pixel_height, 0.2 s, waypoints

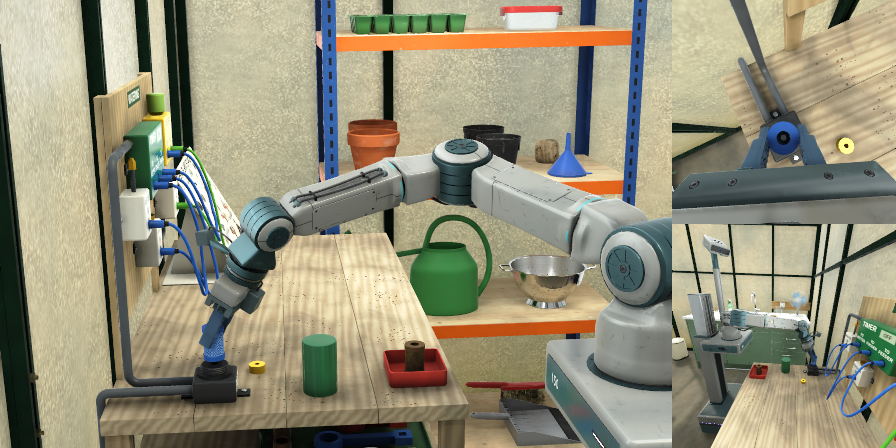R -215 541 1436, -45 88 15, 30 -1 95, 34. Base. Camera 650, 0 24 97, 100 2 0

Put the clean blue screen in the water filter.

R212339100500500500492 B500500500
